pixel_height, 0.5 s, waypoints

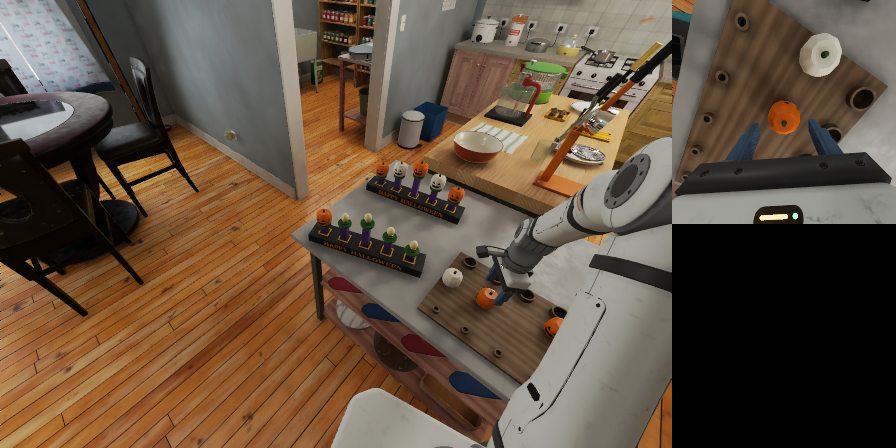R 451 658 398, 0 100 0, 15 0 99, 69. Base. Camera 745, 0 71 71, 100 0 0

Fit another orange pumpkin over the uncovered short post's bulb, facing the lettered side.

R485298033500500500500 B500500500
